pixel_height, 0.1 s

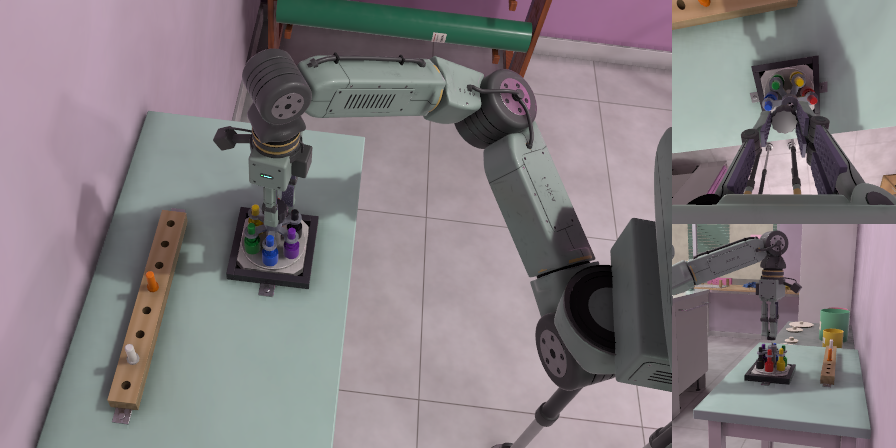R -28 914 662, 0 100 0, 25 0 97, 31. Base. Camera 1054, 5 82 57, 100 -7 0

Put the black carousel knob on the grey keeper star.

R273199138501495500491 B500500500
